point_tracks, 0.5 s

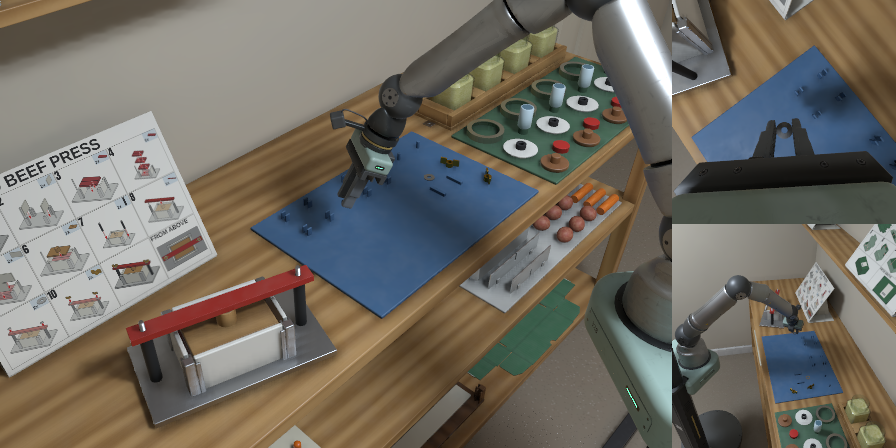R 20 -52 1296, -41 76 49, -23 -61 76, 22. Base. Camera 892, -1 -78 -63
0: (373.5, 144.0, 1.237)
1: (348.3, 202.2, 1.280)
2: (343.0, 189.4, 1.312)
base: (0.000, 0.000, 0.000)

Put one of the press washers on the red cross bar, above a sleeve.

0: (326.6, 167.1, 1.152)
1: (299.8, 224.2, 1.205)
2: (298.1, 217.3, 1.221)
base: (0.000, 0.000, 0.001)
